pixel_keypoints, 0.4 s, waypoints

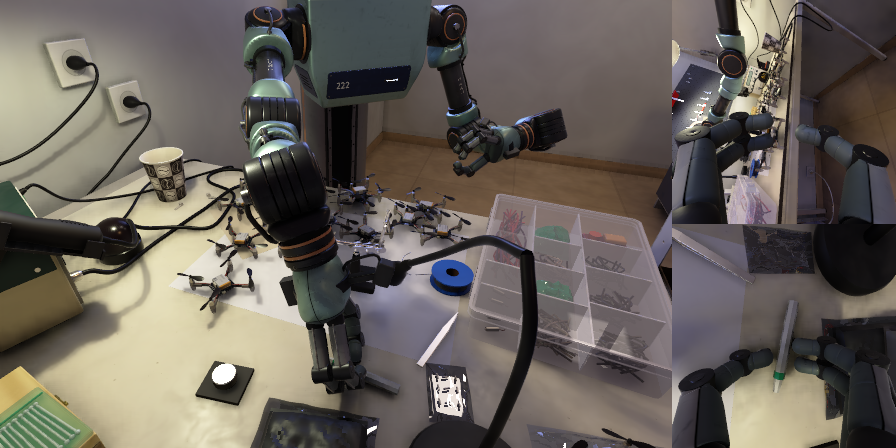R 22 173 443, 32 92 24, -20 31 -93, 19, tips 0 -19 130, 12 16 129, -12 18 131. L 263 -141 833, -93 34 -12, 11 58 81, 21, tips 0 20 130, 12 -19 131, -12 -18 130. Camera 1134, -1 -84 -55

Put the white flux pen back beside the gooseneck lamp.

R483565479519686486513722475t500501499i500502501m500501499 L665378500616415503619392497t500500500i500500500m500500500
